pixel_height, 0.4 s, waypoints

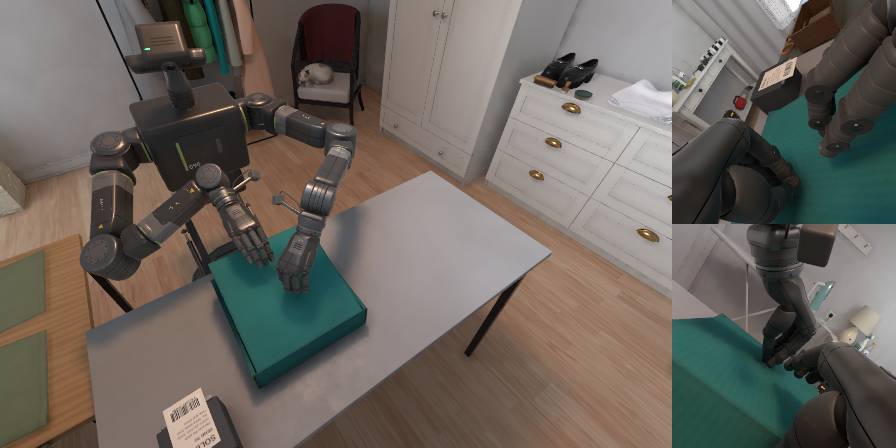R -204 636 536, 26 91 -33, 56 -42 -72, 96, tips 15 -18 120, 21 105 124, 4 106 125, -13 106 122, -28 104 102. L -117 657 450, -6 99 -13, 43 14 89, 0, tips 14 -45 123, 22 -51 126, 4 -50 125, -13 -51 122, -28 -52 110. Base. Camera 782, -1 71 71, 100 1 0

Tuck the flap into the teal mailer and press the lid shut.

R259251145500500500500t499502501i500500500m500500500r500500500l500500500 L291283125500500500500t502498500i499504499m501503499r500499500l500500500 B500500500
